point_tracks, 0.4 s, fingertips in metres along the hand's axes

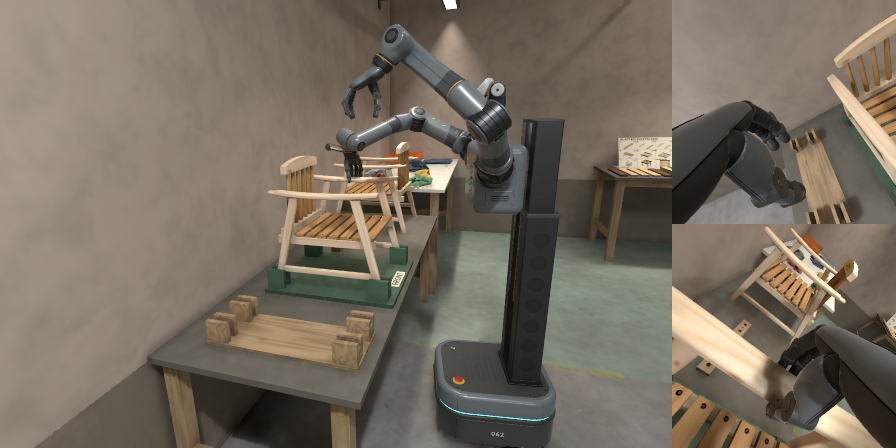R 71 -213 1856, 3 96 27, 35 -27 90, 40, tips 16 18 123, 26 74 125, 6 75 124, -15 75 121. L 85 -340 1222, 5 96 28, 98 0 -17, 55, tips 17 -11 124, 27 -82 125, 6 -82 125, -16 -82 121. Base. Camera 703, -4 -96 -27
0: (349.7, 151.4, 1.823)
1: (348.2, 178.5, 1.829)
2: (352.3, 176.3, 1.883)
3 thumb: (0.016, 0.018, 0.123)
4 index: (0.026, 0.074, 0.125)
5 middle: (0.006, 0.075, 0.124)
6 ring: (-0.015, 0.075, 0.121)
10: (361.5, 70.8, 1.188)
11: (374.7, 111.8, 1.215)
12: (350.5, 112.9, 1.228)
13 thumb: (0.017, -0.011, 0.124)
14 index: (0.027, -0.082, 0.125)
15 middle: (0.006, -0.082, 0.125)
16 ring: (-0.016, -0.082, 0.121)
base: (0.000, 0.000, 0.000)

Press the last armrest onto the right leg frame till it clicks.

0: (349.6, 151.5, 1.823)
1: (348.0, 178.6, 1.826)
2: (352.4, 176.3, 1.885)
3 thumb: (0.016, 0.015, 0.124)
4 index: (0.026, 0.078, 0.125)
5 middle: (0.006, 0.078, 0.124)
6 ring: (-0.015, 0.080, 0.121)
10: (361.5, 70.9, 1.189)
11: (374.8, 111.9, 1.215)
12: (350.6, 113.0, 1.228)
15 middle: (0.006, -0.083, 0.125)
